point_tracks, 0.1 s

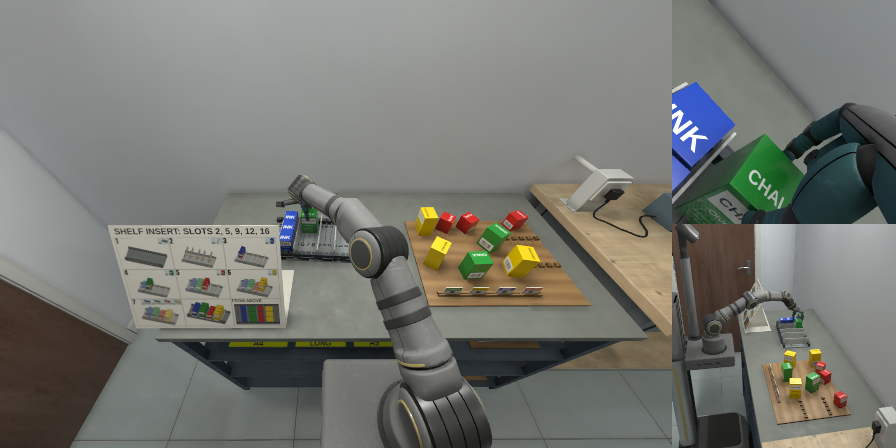R -100 -40 857, 2 70 71, 3 -71 70, 27, tips 14 12 104, 13 67 105, 5 38 52. Base. Head 0 46. Camera 682, 0 -70 -72
0: (304.1, 185.4, 0.772)
1: (307.1, 216.6, 0.840)
2: (308.6, 207.8, 0.874)
3: (0.014, 0.012, 0.104)
4: (0.013, 0.067, 0.105)
5: (0.005, 0.038, 0.052)
base: (0.000, 0.000, 0.000)
head: (0.000, 0.801)

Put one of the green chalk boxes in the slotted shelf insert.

0: (304.1, 185.4, 0.772)
1: (307.2, 216.0, 0.843)
2: (308.5, 208.3, 0.872)
3: (0.014, 0.014, 0.104)
4: (0.013, 0.065, 0.105)
